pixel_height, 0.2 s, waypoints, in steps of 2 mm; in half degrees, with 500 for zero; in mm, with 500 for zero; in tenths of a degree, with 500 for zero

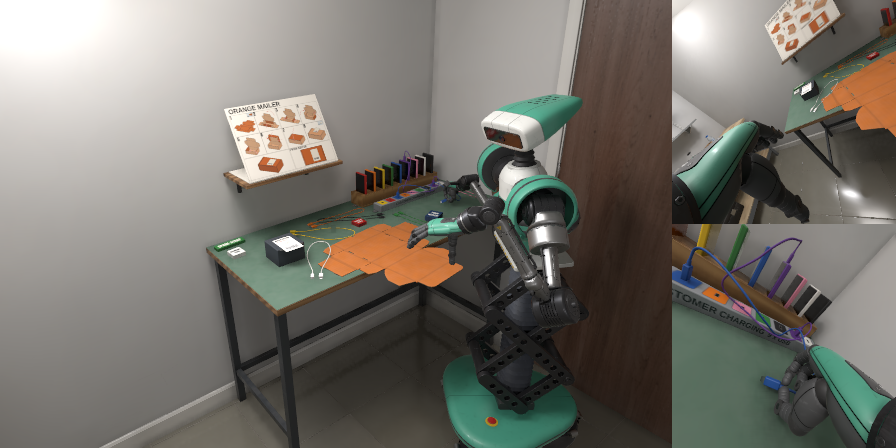R 511 902 2188, -12 96 27, -24 -29 93, 0, tips 18 38 105, 19 55 107, 7 44 67, -10 41 60, -21 40 54. L 245 639 1183, -23 96 14, 82 27 -51, 96, tips 15 12 123, 21 -106 124, 4 -106 125, -13 -107 122, -28 -104 102. Base. Camera 1763, -2 42 91, 100 4 0

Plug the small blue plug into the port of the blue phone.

R446200430490502506500t500500499i500499500m500501500r500500500l500500500 L432250562 B500500500
